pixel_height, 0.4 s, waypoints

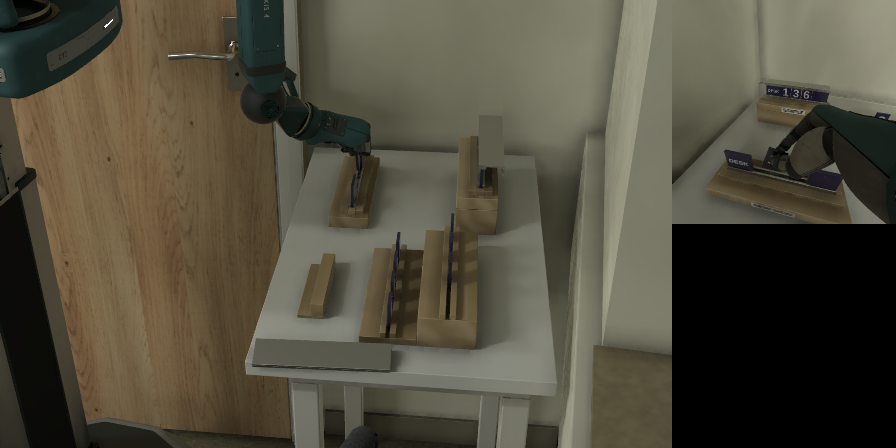R 24 790 1541, 21 79 58, 96 -6 -26, 0, tips 15 37 124, 17 52 125, 6 45 63. Camera 884, -1 52 85, 100 2 0

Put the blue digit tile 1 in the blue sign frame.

R359146091510503500500t502509497i501492497m500500500
